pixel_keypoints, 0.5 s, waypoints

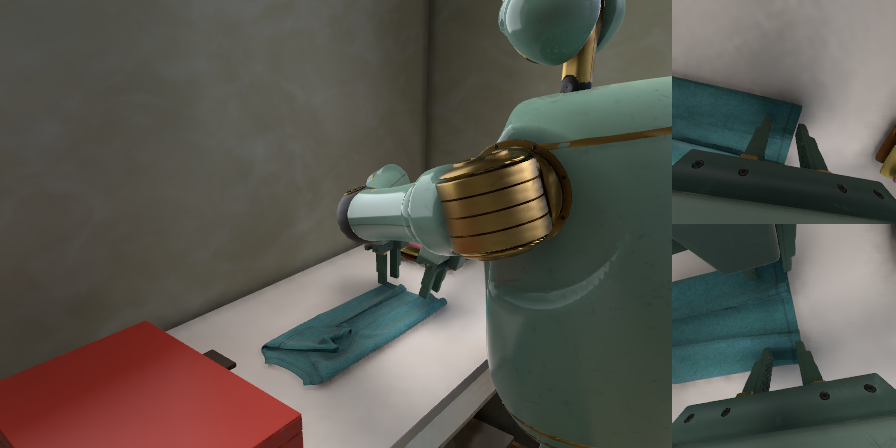R 199 137 1119, -19 86 48, 67 -24 70, 32. L 118 116 1194, 4 95 31, 68 -26 69, 34. Base. Camera 1312, -3 -95 -32

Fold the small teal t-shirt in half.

R609524500586601500599589500 L551501500557571498545581502 B500500500
